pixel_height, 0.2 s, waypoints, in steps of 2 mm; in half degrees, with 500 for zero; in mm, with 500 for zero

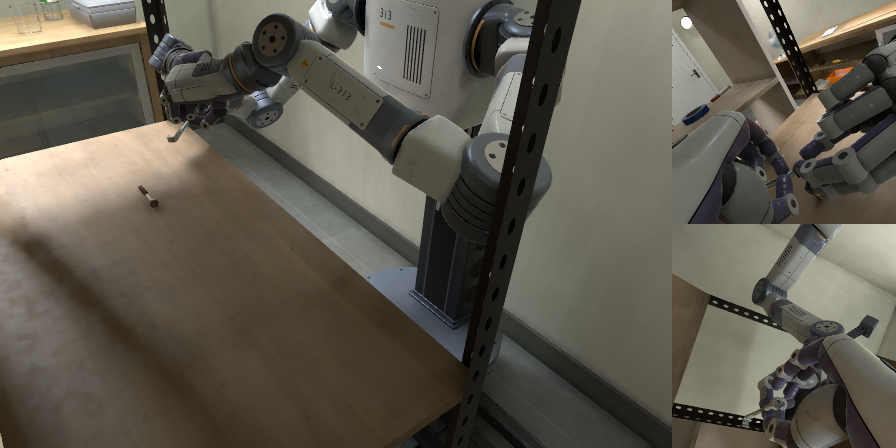R -220 314 780, -10 15 -98, 96 -26 -14, 24, tips 15 27 124, 24 66 126, 6 66 125, -10 40 66, -22 39 60. L -228 327 746, -36 90 22, 93 37 0, 0, tips 18 -39 106, 19 -52 108, 6 -45 63, -10 -42 56, -22 -42 51. Camera 1279, 0 56 83, 100 -1 0

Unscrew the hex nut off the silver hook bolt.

R195108482493508446501t500500500i500500499m501500500r500500500l500500500 L185124476503497521501t501488496i505518483m500500500r500501501l501501501
